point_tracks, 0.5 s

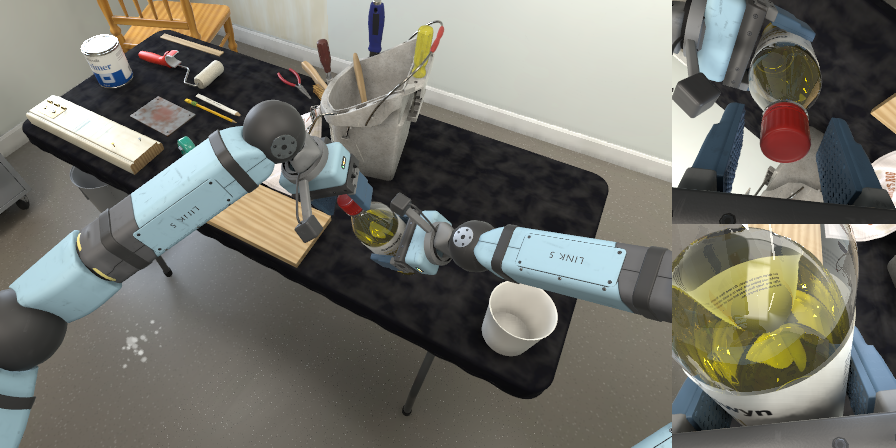R 97 28 788, -64 -3 77, 36 -89 27, 73. L 16 -39 670, 53 43 73, -83 10 54, 54. Camera 829, -3 -60 -80
0: (444.9, 242.9, 0.696)
1: (380.3, 262.1, 0.775)
2: (397.4, 215.5, 0.800)
10: (298.9, 154.7, 0.582)
11: (325.5, 200.8, 0.690)
12: (366.7, 194.3, 0.649)

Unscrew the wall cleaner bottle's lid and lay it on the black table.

0: (445.4, 242.4, 0.694)
1: (381.2, 260.3, 0.774)
2: (397.2, 216.4, 0.798)
10: (300.5, 156.8, 0.585)
11: (327.5, 202.1, 0.692)
12: (366.9, 196.0, 0.653)
